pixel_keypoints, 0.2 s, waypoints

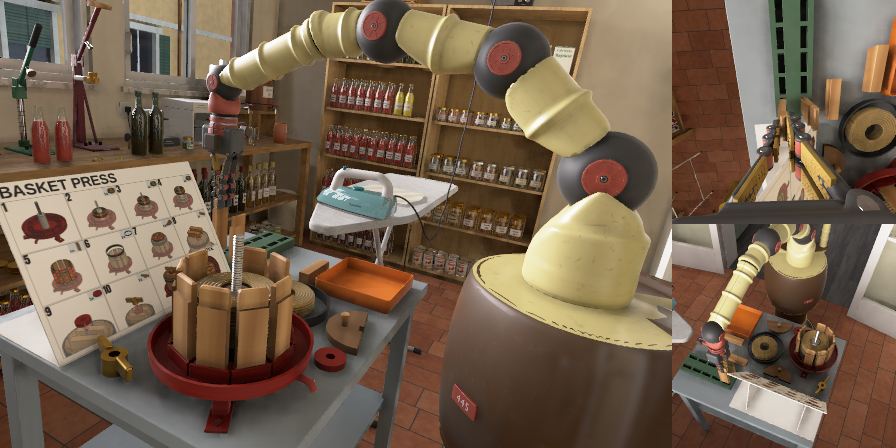R -286 -59 1096, -11 95 29, 89 22 -40, 8. Base. Camera 460, 11 -95 -29

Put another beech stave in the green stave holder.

R387394500382465499389467502 B500500500
